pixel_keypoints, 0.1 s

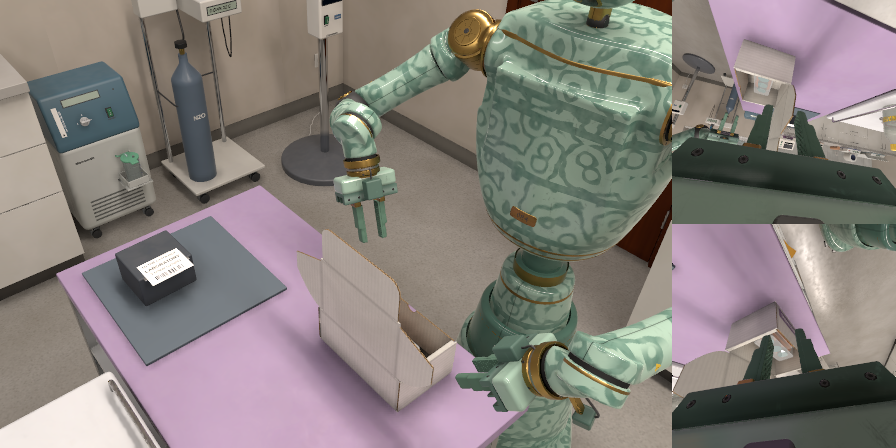R 71 18 1194, 16 95 26, 92 -24 31, 30. L 196 211 869, -49 22 84, -72 44 -54, 30. Base. Camera 911, -1 -78 -62

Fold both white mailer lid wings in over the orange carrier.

R525424501524517501547508501 L699716500625734500646704500 B507525468
